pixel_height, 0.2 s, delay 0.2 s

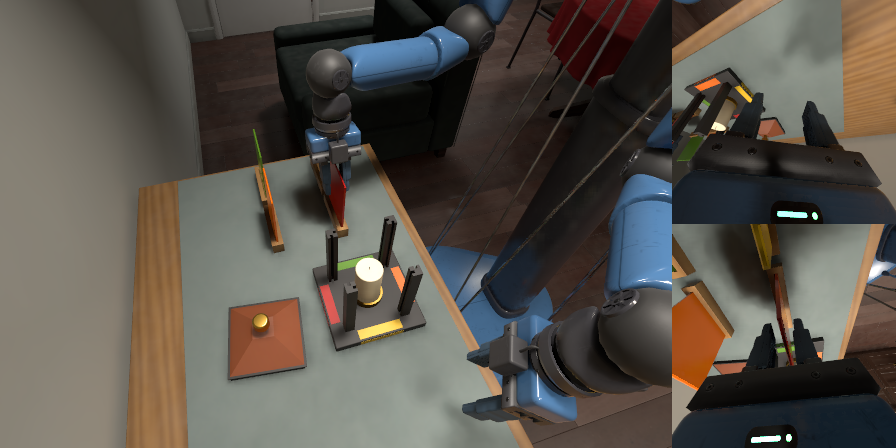R -1 546 542, 5 98 -17, 96 0 28, 28. L 181 499 140, -33 94 10, -29 0 -96, 56. Base. Camera 661, 0 78 63, 100 0 0

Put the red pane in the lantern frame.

R335183116500500500472 L479383162 B500500500
